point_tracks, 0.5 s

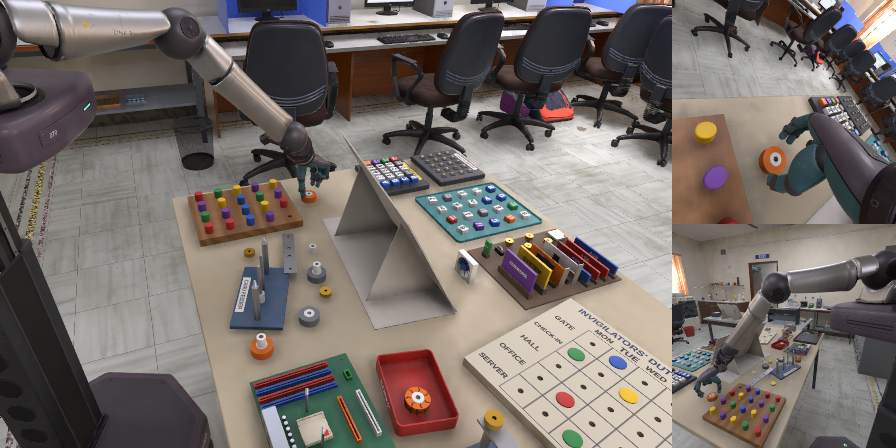R -78 -106 1386, -3 82 57, 45 -50 74, 56, tips 15 11 125, 24 82 125, 7 82 125, -10 40 66, -21 40 59. Camera 749, 4 -82 -57
0: (308.5, 149.3, 1.317)
1: (301.8, 192.5, 1.357)
2: (314.7, 181.1, 1.414)
3: (0.015, 0.011, 0.125)
4: (0.024, 0.082, 0.125)
5: (0.007, 0.082, 0.125)
6: (-0.010, 0.040, 0.066)
7: (-0.021, 0.040, 0.059)

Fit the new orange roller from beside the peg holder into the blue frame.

0: (308.8, 156.8, 1.327)
1: (303.7, 197.9, 1.374)
2: (313.3, 189.0, 1.417)
3: (0.015, 0.019, 0.125)
4: (0.024, 0.072, 0.125)
5: (0.007, 0.072, 0.125)
6: (-0.010, 0.040, 0.065)
